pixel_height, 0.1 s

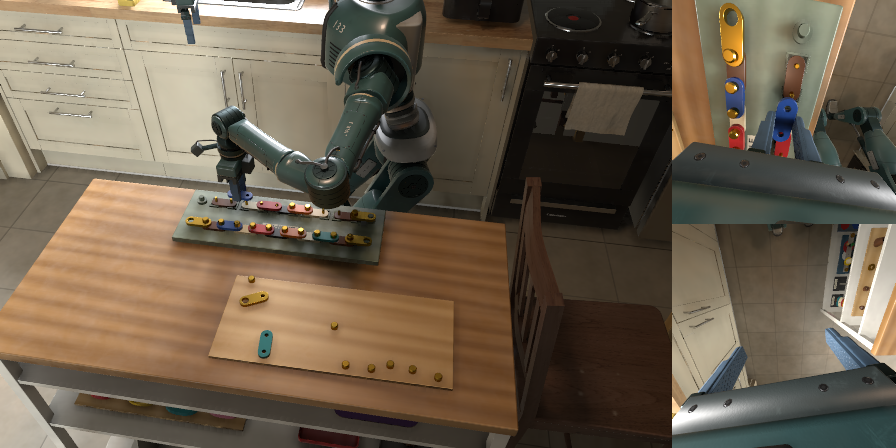R -406 774 1567, 0 100 0, 5 0 -100, 110. L -243 969 1088, 0 100 -1, 24 1 97, 25. Base. Camera 1043, 0 71 71, 100 0 0

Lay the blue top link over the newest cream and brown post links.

R193028269 L236192065501491501475 B500500500
